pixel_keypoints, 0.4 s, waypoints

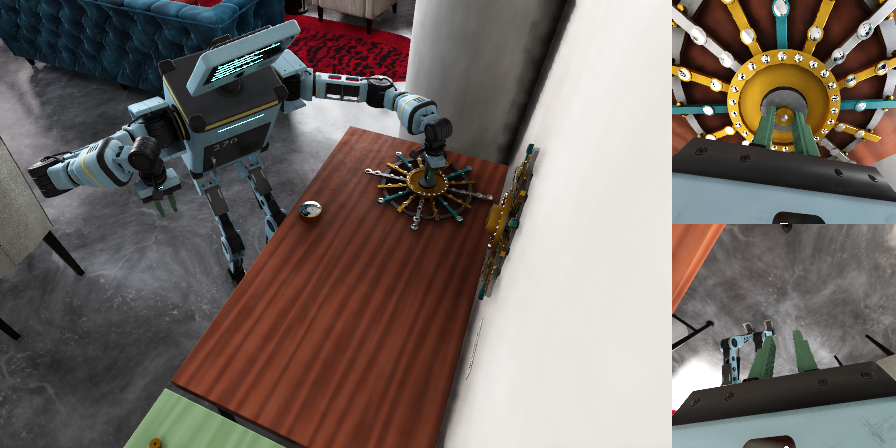R -496 -42 1282, 0 68 74, -82 43 -39, 26. L 340 -172 1593, 0 67 74, -20 -73 65, 24. Base. Camera 1120, 0 -67 -74

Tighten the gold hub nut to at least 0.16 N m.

R320432500 L596390499591427494592432504
